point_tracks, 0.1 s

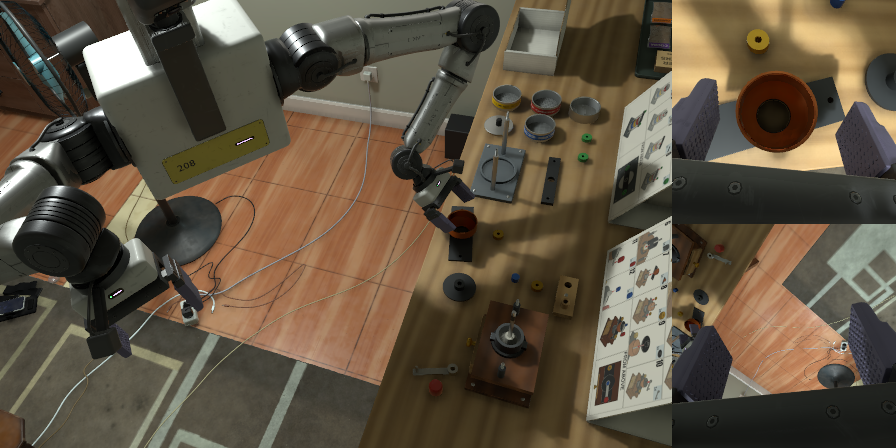R -223 118 735, 38 64 67, -84 54 -4, 94. L 289 -30 1406, 73 66 17, -54 71 -46, 94. Camera 1202, -14 -61 -78
0: (93.2, 260.3, 0.655)
1: (194.8, 292.4, 0.738)
2: (117.1, 342.6, 0.733)
10: (420.9, 176.5, 1.385)
11: (445.5, 227.5, 1.380)
12: (466.5, 194.1, 1.432)

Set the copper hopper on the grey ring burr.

0: (93.3, 260.3, 0.655)
1: (194.9, 292.4, 0.738)
2: (117.2, 342.5, 0.733)
10: (422.7, 179.7, 1.390)
11: (447.9, 229.9, 1.386)
12: (467.8, 197.3, 1.437)
